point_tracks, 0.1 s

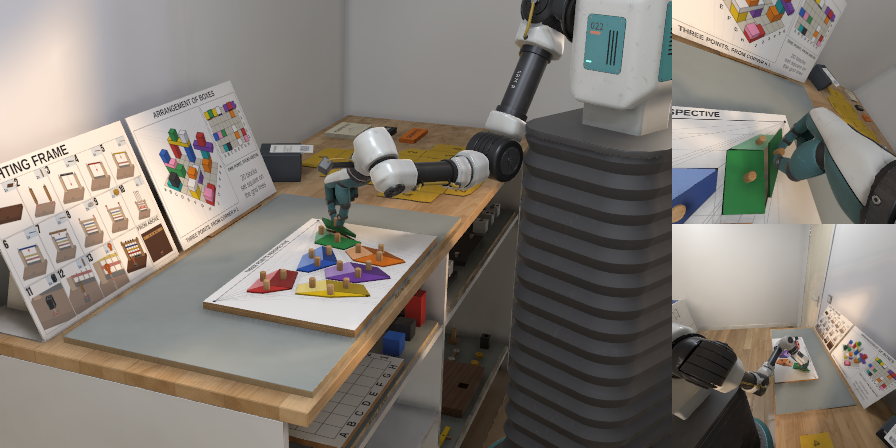R 3 -11 1898, -5 90 44, -49 -41 77, 1, tips 15 35 124, 16 58 125, 7 45 62, -10 43 56, -22 42 51. Base. Camera 1567, 0 -94 -34
0: (339.2, 165.7, 1.845)
1: (338.8, 219.7, 1.890)
2: (333.9, 215.8, 1.906)
3: (0.015, 0.035, 0.124)
4: (0.016, 0.058, 0.125)
5: (0.007, 0.045, 0.062)
6: (-0.010, 0.043, 0.056)
7: (-0.022, 0.042, 0.051)
base: (0.000, 0.000, 0.000)

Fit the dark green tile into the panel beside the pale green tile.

0: (340.3, 170.0, 1.846)
1: (339.8, 223.8, 1.892)
2: (335.1, 220.0, 1.907)
3: (0.016, 0.043, 0.122)
4: (0.017, 0.050, 0.122)
6: (-0.011, 0.042, 0.056)
7: (-0.021, 0.041, 0.052)
